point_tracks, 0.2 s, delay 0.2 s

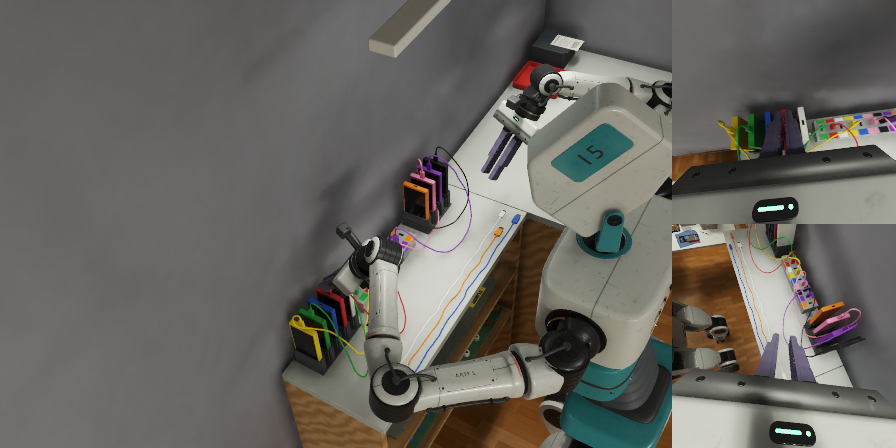R 382 -129 1881, -40 79 46, -49 -61 62, 19. L -20 137 1745, -45 30 84, 55 -65 52, 6. Base. Camera 1544, -11 -68 -72
0: (514.6, 129.8, 1.826)
1: (494.6, 175.5, 1.869)
2: (484.9, 166.5, 1.893)
10: (350.6, 269.8, 1.644)
11: (329.3, 278.8, 1.752)
12: (323.0, 286.6, 1.738)
base: (0.000, 0.000, 0.000)

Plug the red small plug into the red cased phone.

0: (514.7, 129.8, 1.825)
1: (494.7, 175.5, 1.869)
2: (485.0, 166.5, 1.893)
10: (350.8, 269.8, 1.643)
11: (328.7, 279.7, 1.750)
12: (323.9, 285.8, 1.739)
